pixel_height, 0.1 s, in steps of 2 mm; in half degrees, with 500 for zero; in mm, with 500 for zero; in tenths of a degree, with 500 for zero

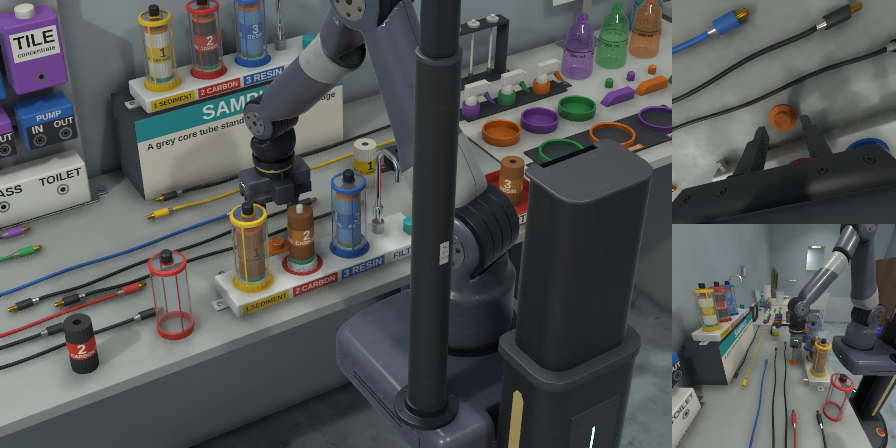R -120 1105 1553, 0 100 0, 91 0 42, 43. Base. Camera 1949, -1 58 82, 100 2 0

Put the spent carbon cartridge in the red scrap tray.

R278205449500499500504 B500500500
